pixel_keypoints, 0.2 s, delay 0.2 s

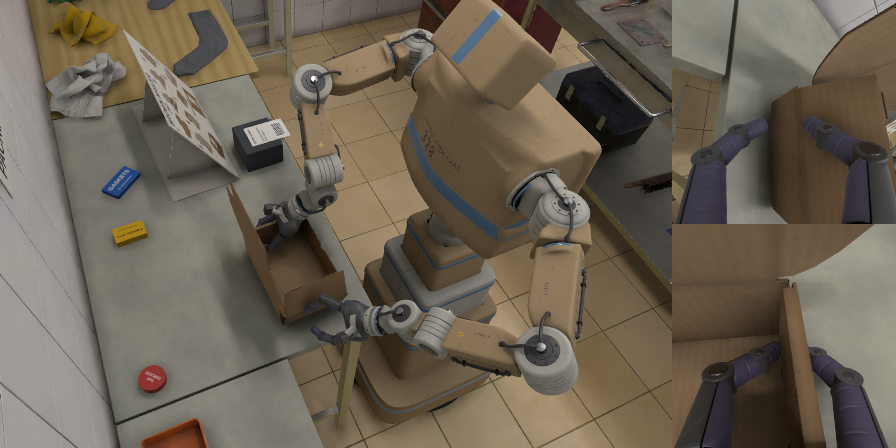R -203 51 1417, -71 56 42, -31 -79 53, 4, tips 0 -9 145, 0 11 146. L -50 213 1226, -82 9 56, -27 -93 -25, 34, tips 0 27 145, 0 -23 146. Base. Camera 1189, 5 -60 -80

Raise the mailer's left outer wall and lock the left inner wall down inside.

R452489501421533503420524500t500509497i500479489 L513610516464600513473637510t500504501i500498500 B500500500
